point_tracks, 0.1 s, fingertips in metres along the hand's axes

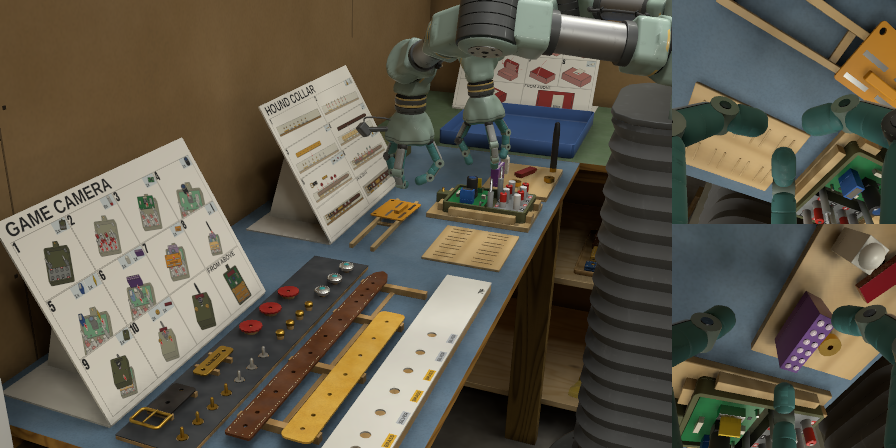R 353 -152 1915, 16 94 31, 89 -1 -45, 76, tips 0 -46 146, 39 23 147, -40 23 147. L 141 -77 1625, 0 92 38, -58 -31 75, 27, tips 0 22 133, 18 -10 132, -18 -11 133. Base. Camera 663, 0 -92 -38
0: (481.9, 106.5, 1.878)
1: (467.5, 158.2, 1.937)
2: (507.9, 156.4, 1.894)
3 thumb: (0.000, -0.046, 0.146)
4 index: (0.039, 0.023, 0.147)
5 middle: (-0.040, 0.023, 0.147)
10: (408.9, 124.5, 1.579)
11: (399.2, 180.5, 1.643)
12: (414.6, 187.0, 1.608)
13 thumb: (0.000, 0.022, 0.133)
14 index: (0.018, -0.010, 0.132)
15 middle: (-0.018, -0.011, 0.133)
base: (0.000, 0.000, 0.000)

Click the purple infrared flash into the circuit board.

0: (482.4, 111.3, 1.883)
1: (468.0, 162.7, 1.942)
2: (508.3, 161.1, 1.899)
10: (408.9, 124.5, 1.579)
11: (399.1, 180.4, 1.643)
12: (414.7, 187.0, 1.608)
15 middle: (-0.019, -0.011, 0.133)
